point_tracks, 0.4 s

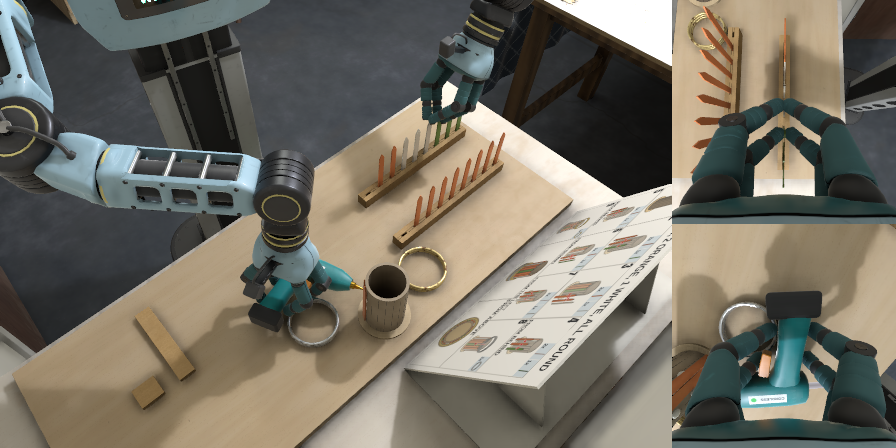R -73 104 798, -6 66 75, -90 -35 24, 28, tips 19 -14 131, 19 30 131, -19 27 131, -19 -30 130. L 170 -185 917, -39 78 49, -66 -61 45, 0, tips 19 6 131, 19 -7 131, -19 -6 131, -19 8 131. Base. Camera 777, -3 -57 -82
0: (284.4, 241.8, 0.708)
1: (299.6, 300.4, 0.792)
2: (270.8, 287.8, 0.804)
3: (0.019, -0.014, 0.131)
4: (0.019, 0.030, 0.131)
5: (-0.019, 0.027, 0.131)
6: (-0.019, -0.030, 0.130)
10: (472.8, 46.2, 0.858)
11: (431.8, 110.0, 0.922)
12: (440.6, 116.2, 0.913)
13: (0.019, 0.006, 0.131)
14: (0.019, -0.007, 0.131)
15: (-0.019, -0.006, 0.131)
16: (-0.019, 0.008, 0.131)
base: (0.000, 0.000, 0.000)

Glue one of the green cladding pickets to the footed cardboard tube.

0: (284.3, 241.5, 0.708)
1: (295.1, 298.2, 0.793)
2: (275.2, 289.5, 0.801)
3: (0.019, -0.007, 0.129)
4: (0.019, 0.019, 0.129)
5: (-0.019, 0.015, 0.128)
6: (-0.019, -0.025, 0.129)
10: (475.7, 32.9, 0.835)
11: (434.1, 99.7, 0.898)
12: (443.2, 105.8, 0.889)
13: (0.019, 0.002, 0.130)
14: (0.019, -0.001, 0.129)
15: (-0.019, -0.002, 0.129)
16: (-0.019, 0.004, 0.129)
